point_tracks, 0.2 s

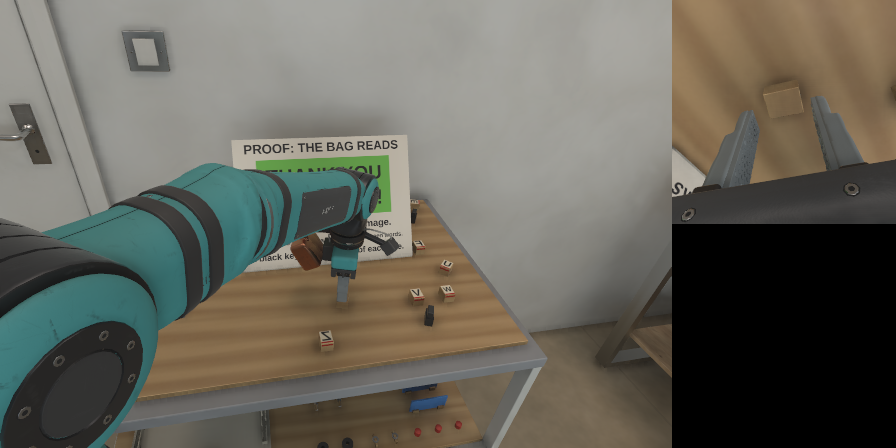R 15 132 827, -5 83 56, -11 55 -83, 43. Camera 631, 5 -83 -56
0: (346.2, 239.9, 0.761)
1: (343.8, 276.2, 0.853)
2: (340.8, 296.8, 0.801)

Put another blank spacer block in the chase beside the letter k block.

0: (346.2, 250.0, 0.773)
1: (343.8, 284.7, 0.866)
2: (340.9, 305.5, 0.814)
